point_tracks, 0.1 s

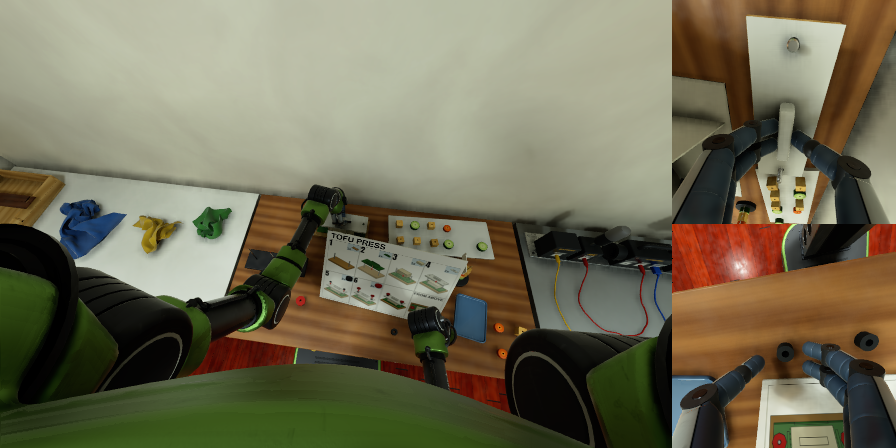R 304 377 843, 0 48 88, -98 -18 10, 40, tips 0 -30 146, 12 28 146, -12 27 147. L 25 -22 991, 23 53 82, 20 -85 49, 11, tips 0 15 145, 12 -13 146, -12 -13 146. Base. Camera 956, 0 -48 -88
0: (438.6, 331.8, 0.738)
1: (434.8, 337.2, 0.840)
2: (416.5, 333.3, 0.846)
3: (0.000, -0.030, 0.146)
4: (0.012, 0.028, 0.146)
5: (-0.012, 0.027, 0.147)
10: (334.3, 199.0, 0.893)
11: (342.2, 214.1, 0.999)
12: (340.6, 220.7, 0.983)
13: (0.000, 0.015, 0.145)
14: (0.012, -0.013, 0.146)
15: (-0.012, -0.013, 0.146)
base: (0.000, 0.000, 0.000)

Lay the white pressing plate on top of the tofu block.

0: (436.2, 332.4, 0.754)
1: (431.4, 337.3, 0.857)
2: (416.2, 334.0, 0.862)
3: (0.000, -0.025, 0.146)
4: (0.012, 0.023, 0.146)
5: (-0.012, 0.021, 0.147)
10: (333.9, 197.6, 0.882)
11: (342.0, 212.2, 0.990)
12: (340.2, 220.1, 0.972)
13: (0.000, 0.018, 0.145)
14: (0.012, -0.017, 0.146)
15: (-0.012, -0.017, 0.146)
